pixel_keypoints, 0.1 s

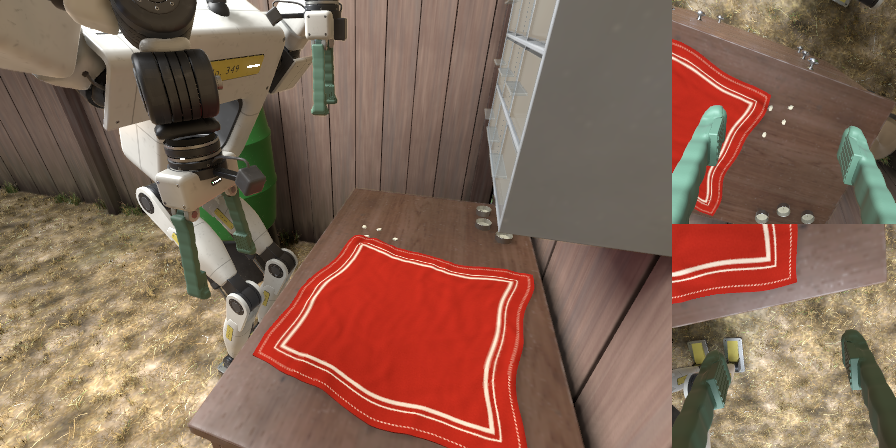R -168 61 497, 3 86 51, -38 49 -79, 94. L -23 -258 703, 1 86 52, 16 -51 84, 94. Camera 463, -3 -86 -51

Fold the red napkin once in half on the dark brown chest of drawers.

R378469504413545498375610510 L494256520492340510498356524
